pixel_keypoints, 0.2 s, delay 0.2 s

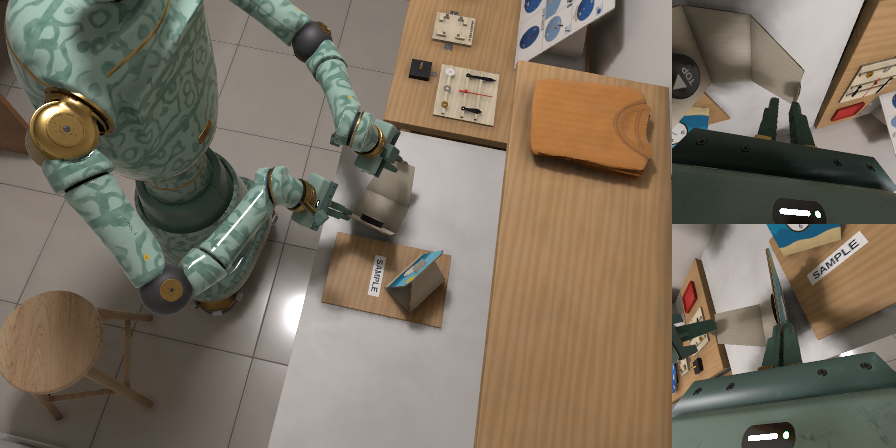R 20 -23 1252, 69 25 67, -41 91 8, 2. L 134 -140 1276, 48 23 85, 44 -90 0, 16. Base. Camera 2029, 2 -40 -92

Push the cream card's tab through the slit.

R475446500513467501508484499 L547353498563392500556411492 B500500500
